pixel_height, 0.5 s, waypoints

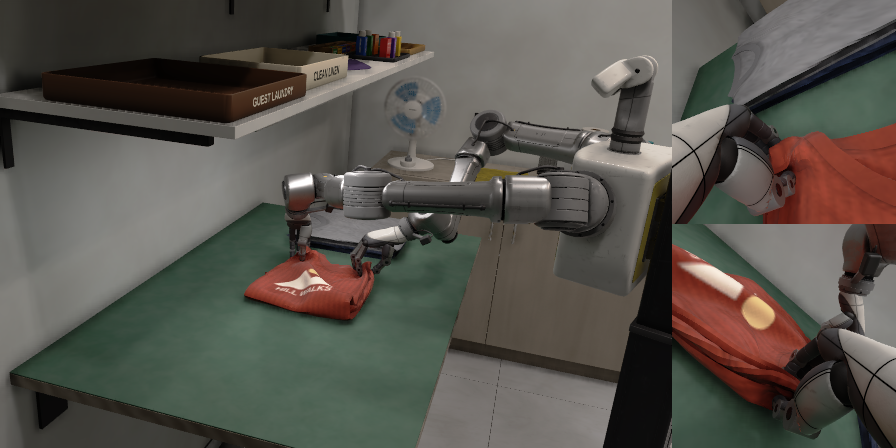R 130 703 1618, -23 97 2, -97 -23 7, 6, tips 18 47 129, 24 66 133, 7 71 134, -11 71 131. L -51 703 1696, 0 98 -18, 0 -18 -98, 6, tips 18 -47 129, 24 -67 133, 7 -71 133, -11 -73 131. Base. Camera 720, 2 33 94, 100 -6 0

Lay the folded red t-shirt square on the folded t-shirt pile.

R365272016500500501494t501516494i499486496m500491499r500494500 L301258017493499500494t500485495i499513496m499508499r500507500 B500500500
